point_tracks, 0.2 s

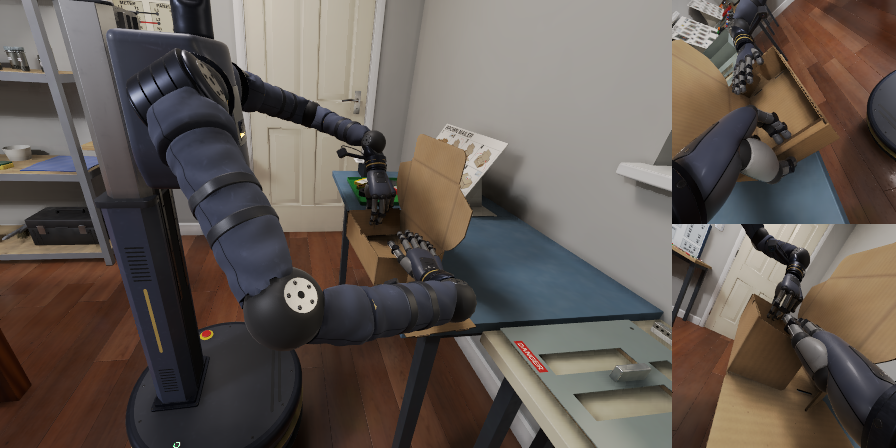R 160 122 747, -17 44 88, 7 -88 46, 30, tips 57 103 74, 27 143 97, 4 154 102, -18 145 97, -40 122 86. L 107 -22 926, -8 88 47, -23 -48 85, 27, tips 15 -31 124, 24 -73 125, 6 -72 125, -10 -40 66, -21 -40 59. Base. Camera 1182, 6 -90 -44
0: (422.2, 256.2, 0.642)
1: (401.6, 283.8, 0.736)
2: (401.0, 263.8, 0.759)
3: (0.057, 0.103, 0.074)
4: (0.027, 0.143, 0.097)
5: (0.004, 0.154, 0.102)
6: (-0.018, 0.145, 0.097)
7: (-0.040, 0.122, 0.086)
10: (376.5, 177.9, 0.870)
11: (368.2, 212.3, 0.946)
12: (373.4, 219.5, 0.907)
13: (0.015, -0.031, 0.124)
14: (0.024, -0.073, 0.125)
15: (0.006, -0.072, 0.125)
16: (-0.010, -0.040, 0.066)
17: (-0.021, -0.040, 0.059)
base: (0.000, 0.000, 0.000)

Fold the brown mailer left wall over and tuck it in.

0: (421.8, 257.5, 0.643)
1: (401.1, 284.6, 0.737)
2: (400.6, 264.9, 0.760)
3: (0.053, 0.104, 0.074)
4: (0.026, 0.144, 0.097)
5: (0.005, 0.153, 0.102)
7: (-0.039, 0.122, 0.085)
10: (376.5, 179.2, 0.872)
11: (368.6, 214.0, 0.946)
12: (373.0, 220.0, 0.912)
13: (0.016, -0.035, 0.123)
14: (0.023, -0.071, 0.125)
15: (0.006, -0.069, 0.125)
16: (-0.010, -0.040, 0.063)
17: (-0.021, -0.040, 0.056)
